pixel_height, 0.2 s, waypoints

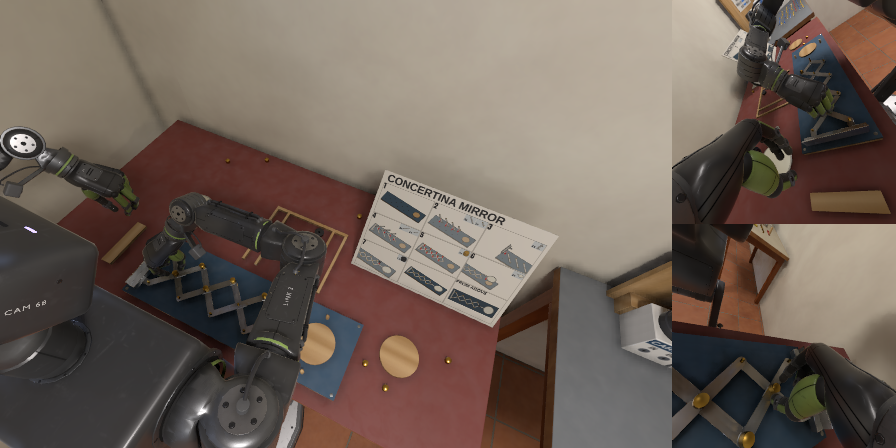R -391 789 350, -3 100 -1, -87 -4 -50, 10, tips 16 29 125, 15 64 126, 7 44 72, -10 41 65, -21 39 59. L -512 679 469, 1 100 0, -100 1 7, 22, tips 15 -29 124, 24 -65 125, 6 -66 125, -10 -40 66, -22 -39 60. Base. Camera 838, 5 84 54, 100 -6 0

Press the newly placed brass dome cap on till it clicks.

R175266057500500500499t500499500i500500500m499500501r500500500l501500500 L120208160500501500501t500500500i500501500m500500500r500499500l500500500 B500500500
